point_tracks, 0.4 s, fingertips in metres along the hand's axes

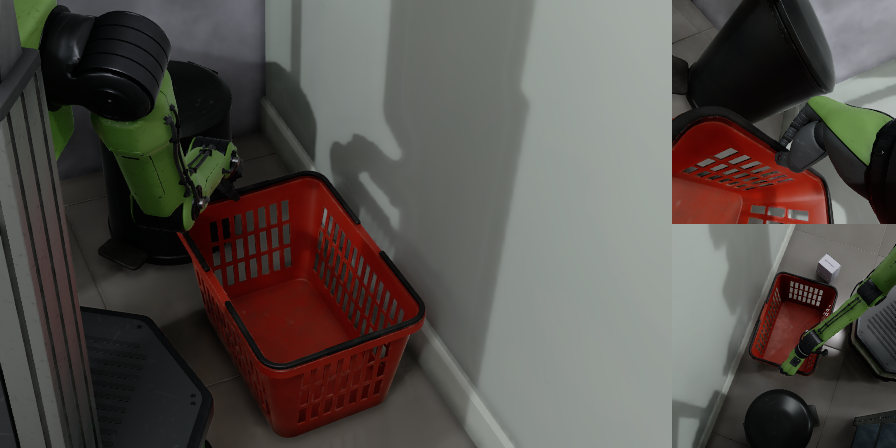R -195 -61 2114, 30 60 74, -27 -69 67, 0, tips 14 36 123, 16 56 125, 6 44 72, -10 40 64. Camera 1603, 4 -75 -66
0: (207.1, 149.4, 2.025)
1: (232.9, 194.3, 2.107)
2: (230.7, 187.2, 2.120)
3 thumb: (0.014, 0.036, 0.123)
4 index: (0.016, 0.056, 0.125)
5 middle: (0.006, 0.044, 0.072)
6 ring: (-0.010, 0.040, 0.064)

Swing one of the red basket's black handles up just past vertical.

0: (206.6, 148.7, 2.024)
1: (232.5, 193.7, 2.105)
2: (230.2, 186.7, 2.119)
3 thumb: (0.019, 0.063, 0.111)
4 index: (0.022, 0.030, 0.110)
5 middle: (0.006, 0.044, 0.067)
6 ring: (-0.010, 0.041, 0.059)
